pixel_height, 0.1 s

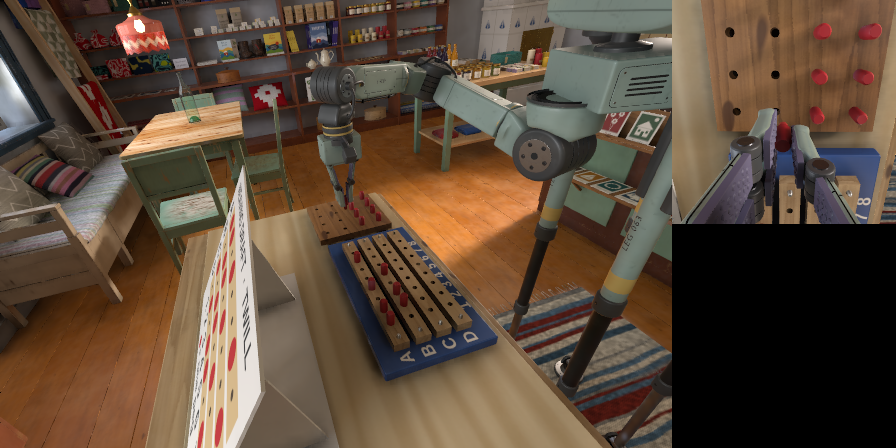R -18 356 674, 0 100 1, 96 0 27, 10. Base. Camera 472, -6 54 84, 99 11 0

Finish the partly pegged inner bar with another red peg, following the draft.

R352205116499500500490 B500500500
